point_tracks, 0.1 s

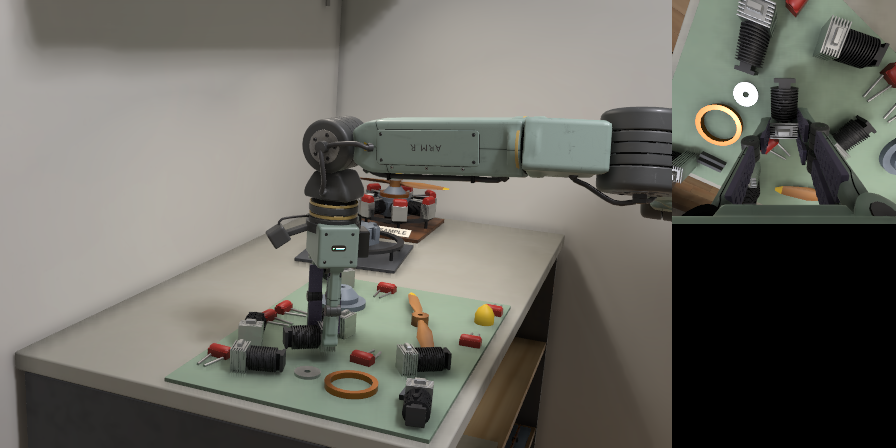R -12 137 1088, -6 97 24, -21 -25 95, 31. Base. Camera 442, 5 -97 -24
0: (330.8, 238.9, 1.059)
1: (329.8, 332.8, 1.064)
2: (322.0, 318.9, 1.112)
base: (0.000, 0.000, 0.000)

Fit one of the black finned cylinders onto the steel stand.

0: (336.3, 215.4, 1.075)
1: (334.4, 306.6, 1.085)
2: (328.3, 296.7, 1.122)
